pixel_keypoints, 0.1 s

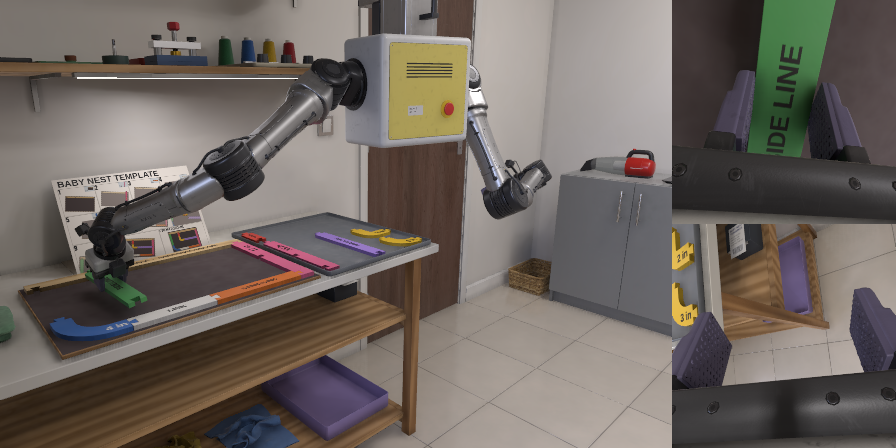R 563 -97 1809, -70 43 56, 69 24 68, 94. L -556 135 1241, -27 73 63, 69 -31 66, 43. Base. Camera 513, -1 -97 -26

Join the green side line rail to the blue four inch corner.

R684436499646453499661466499 L273528498283573495262586500 B493547484
